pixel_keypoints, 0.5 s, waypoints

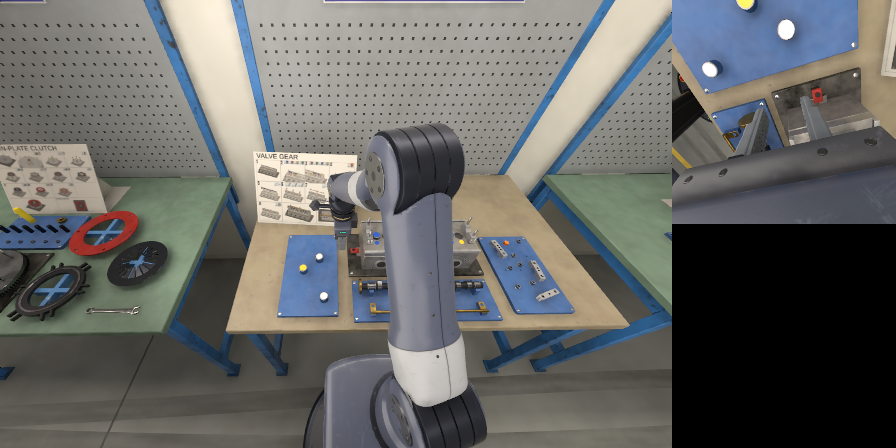R 19 54 788, 0 67 74, -2 -74 67, 42. Base. Head 0 48. Camera 778, 0 -67 -74

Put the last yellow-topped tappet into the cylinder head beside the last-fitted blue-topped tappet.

R460521568464566558465541563 B500500500 E500500
